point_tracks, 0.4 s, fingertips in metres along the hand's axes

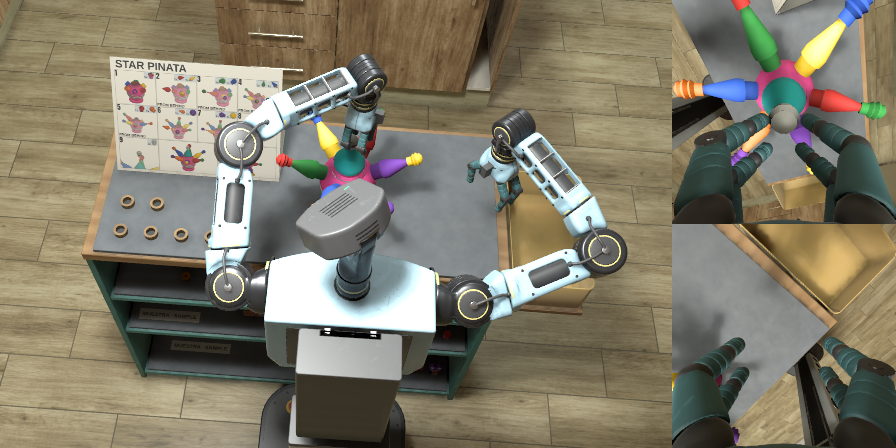R 356 -81 1810, -5 52 85, 59 70 -40, 80, tips 19 -48 131, 19 49 131, -19 49 131, -19 -48 131. L 53 -192 1811, -5 52 85, 37 -79 50, 32, tips 19 25 131, 19 -23 130, -19 -21 131, -19 21 131. Base. Camera 2566, 4 -52 -85
0: (501.6, 156.8, 1.708)
1: (475.3, 172.9, 1.830)
2: (504.5, 202.9, 1.790)
3 thumb: (0.019, -0.048, 0.131)
4 index: (0.019, 0.049, 0.131)
5 middle: (-0.019, 0.049, 0.131)
6 ring: (-0.019, -0.048, 0.131)
10: (362.1, 105.9, 1.708)
11: (362.2, 131.4, 1.823)
12: (354.2, 147.9, 1.798)
13 thumb: (0.019, 0.025, 0.131)
14 index: (0.019, -0.023, 0.130)
15 middle: (-0.019, -0.021, 0.131)
16 ring: (-0.019, 0.021, 0.131)
base: (0.000, 0.000, 0.000)

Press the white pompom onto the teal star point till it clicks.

0: (501.6, 156.7, 1.708)
1: (475.4, 173.0, 1.830)
2: (504.4, 202.7, 1.791)
10: (362.4, 100.3, 1.691)
11: (368.7, 114.0, 1.826)
12: (348.2, 156.2, 1.761)
13 thumb: (0.019, 0.064, 0.131)
14 index: (0.019, -0.063, 0.131)
15 middle: (-0.019, -0.063, 0.132)
16 ring: (-0.019, 0.063, 0.132)
